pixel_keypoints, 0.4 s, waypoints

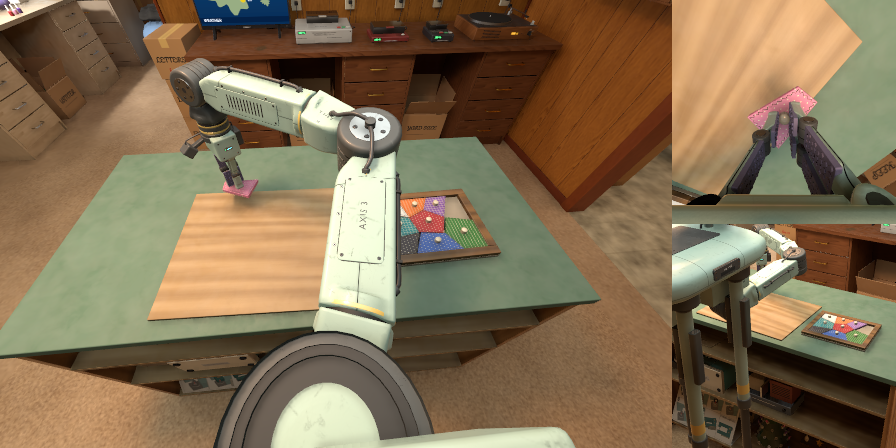R -266 -116 685, 0 63 78, -65 -59 48, 12. Base. Head -5 51. Camera 542, 0 -63 -78

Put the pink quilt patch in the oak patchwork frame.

R451374485459439487457430486
